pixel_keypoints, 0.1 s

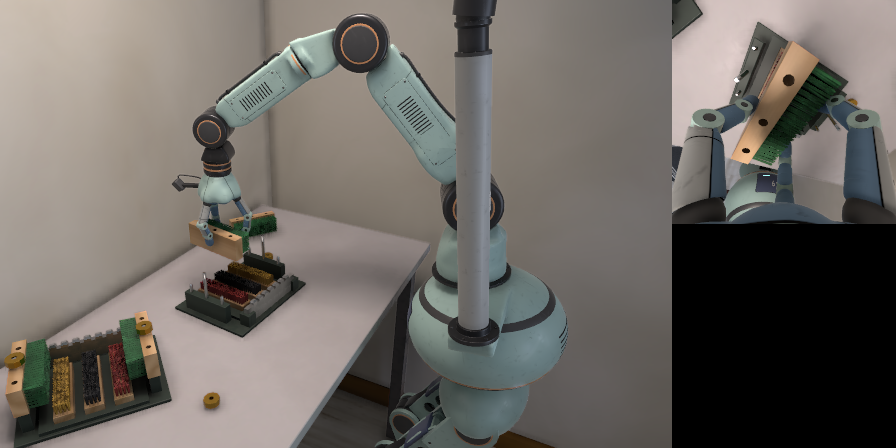R -264 18 1153, -4 88 47, 52 -39 76, 70, tips 0 -40 149, 37 24 148, -37 24 148. Base. Camera 714, 2 -90 -44

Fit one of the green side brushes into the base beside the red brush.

R373453473364535478387515470t500515497i492490499m508491499 B500500500
